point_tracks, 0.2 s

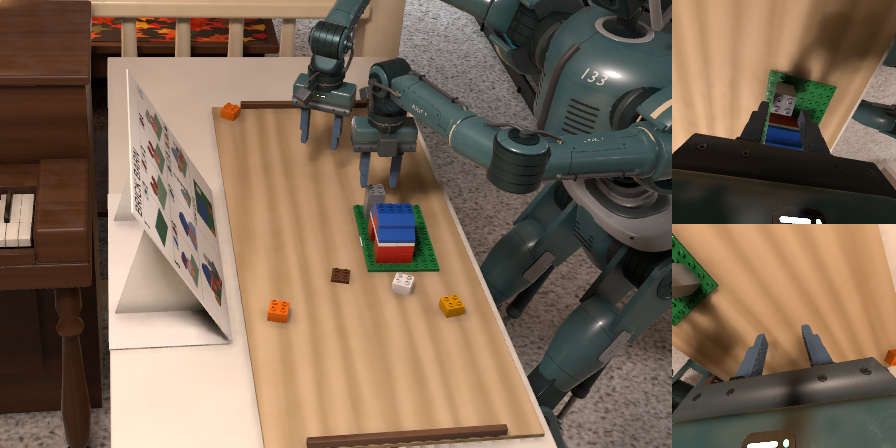R -31 -162 2075, -9 80 59, -96 -22 15, 48. L 77 -80 1972, -8 80 59, 99 -1 15, 42. Base. Camera 1189, 9 -80 -59
0: (324.5, 82.5, 2.004)
1: (336.3, 141.6, 2.070)
2: (301.7, 134.1, 2.080)
10: (384.5, 121.8, 1.901)
11: (394.3, 178.5, 1.977)
12: (360.4, 178.8, 1.967)
base: (0.000, 0.000, 0.000)

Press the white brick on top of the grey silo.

0: (331.3, 80.0, 1.973)
1: (343.1, 140.1, 2.039)
2: (307.9, 132.4, 2.049)
10: (398.4, 117.4, 1.850)
11: (407.8, 175.5, 1.927)
12: (373.3, 176.5, 1.916)
